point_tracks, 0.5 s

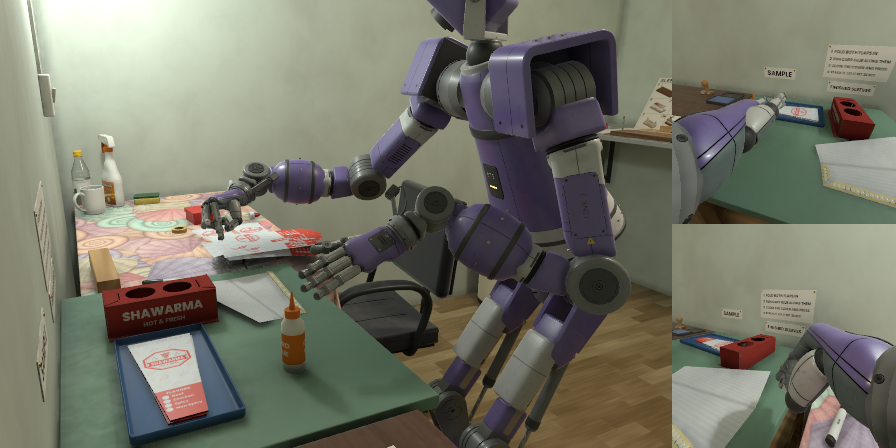R -263 27 1269, 7 89 -45, -75 -25 -61, 0, tips 21 44 80, 18 47 124, 6 43 74, -10 40 67. L -7 102 995, -58 68 44, 56 -5 83, 30, tips 56 -104 74, 27 -143 97, 4 -154 102, -18 -145 97. Base. Camera 458, -1 -96 -27
0: (221.2, 189.2, 1.323)
1: (223.6, 235.7, 1.275)
2: (215.9, 233.6, 1.263)
3: (0.021, 0.044, 0.080)
4: (0.018, 0.047, 0.124)
5: (0.006, 0.043, 0.074)
6: (-0.010, 0.040, 0.067)
10: (372.3, 234.8, 0.942)
11: (338.8, 278.3, 1.015)
12: (323.1, 282.0, 0.974)
13: (0.056, -0.104, 0.074)
14: (0.027, -0.143, 0.097)
15: (0.004, -0.154, 0.102)
16: (-0.018, -0.145, 0.097)
base: (0.000, 0.000, 0.000)

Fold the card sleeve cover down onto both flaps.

0: (209.7, 198.9, 1.290)
1: (210.0, 246.3, 1.237)
2: (200.9, 245.0, 1.230)
4: (0.017, 0.048, 0.125)
5: (0.006, 0.044, 0.075)
6: (-0.010, 0.040, 0.066)
10: (344.8, 221.4, 1.032)
11: (336.5, 272.5, 1.100)
12: (315.8, 274.7, 1.070)
15: (0.004, -0.153, 0.102)
16: (-0.018, -0.145, 0.098)
